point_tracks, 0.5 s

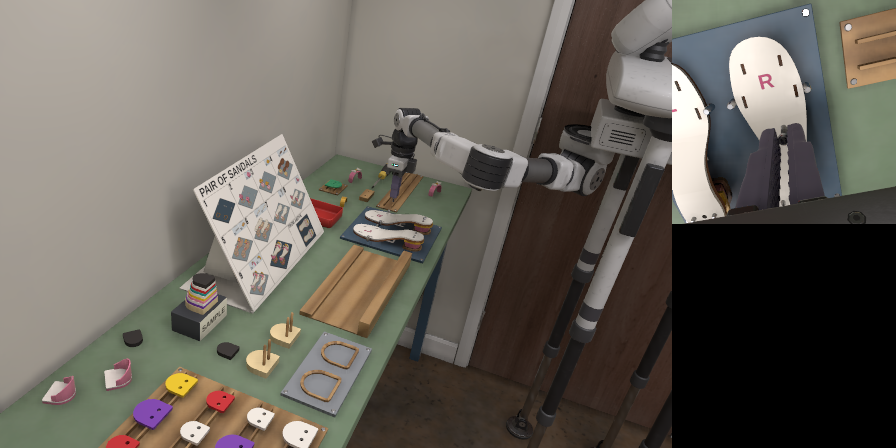R 174 -94 1621, -12 87 47, 38 -40 83, 8. Base. Camera 761, 11 -88 -47
0: (400.7, 153.7, 1.564)
1: (392.4, 193.1, 1.609)
2: (395.1, 189.8, 1.632)
base: (0.000, 0.000, 0.000)

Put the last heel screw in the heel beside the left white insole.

0: (419.5, 171.5, 1.462)
1: (410.4, 212.8, 1.509)
2: (412.8, 209.3, 1.530)
